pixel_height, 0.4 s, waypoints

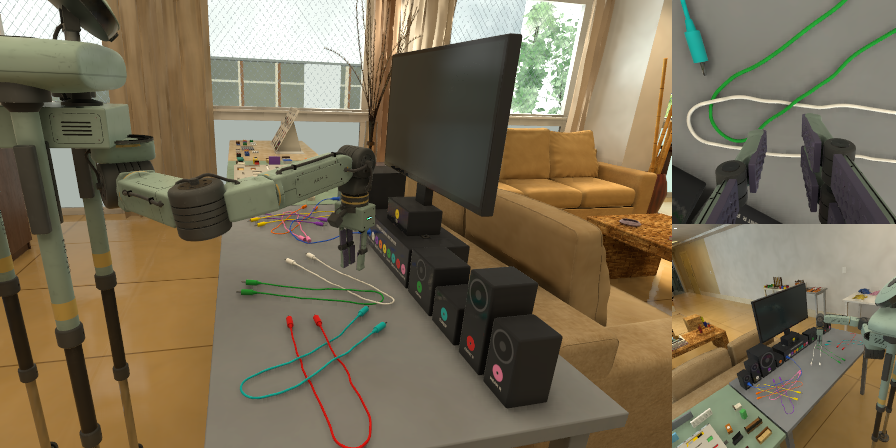R 59 401 928, 4 100 5, -76 0 66, 26. Base. Camera 487, 1 32 95, 100 -4 0

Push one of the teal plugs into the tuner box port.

R353259086 B500429500
